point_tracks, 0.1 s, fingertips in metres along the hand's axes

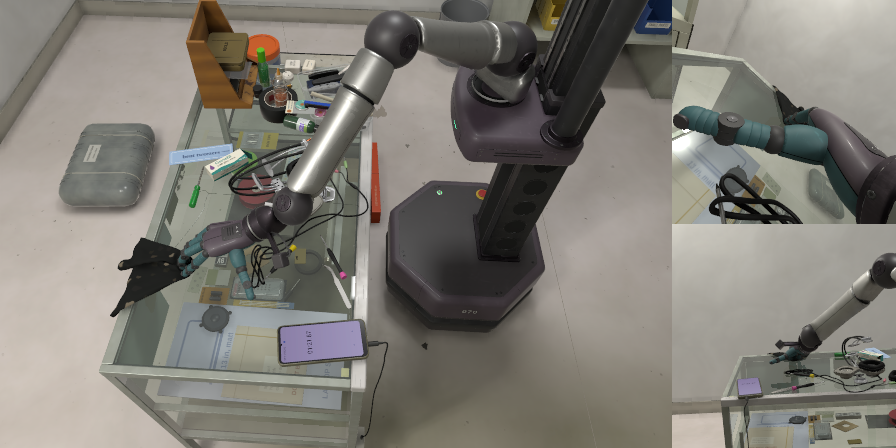R -254 97 1026, -34 61 72, -92 -5 -40, 95, tips 119 -3 46, 21 107 124, 4 109 125, -12 102 122, -29 103 103. Camera 1631, 0 -58 -81
0: (224.0, 235.4, 0.940)
1: (241.0, 269.6, 1.048)
2: (185.0, 268.8, 1.003)
3 thumb: (0.119, -0.003, 0.046)
4 index: (0.021, 0.107, 0.124)
5 middle: (0.004, 0.109, 0.125)
6 ring: (-0.012, 0.102, 0.122)
7 little: (-0.029, 0.103, 0.103)

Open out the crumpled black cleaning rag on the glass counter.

0: (246.0, 237.1, 0.939)
1: (261.0, 270.7, 1.048)
2: (206.7, 270.2, 1.005)
4 index: (0.021, 0.106, 0.124)
5 middle: (0.004, 0.106, 0.125)
7 little: (-0.028, 0.104, 0.102)
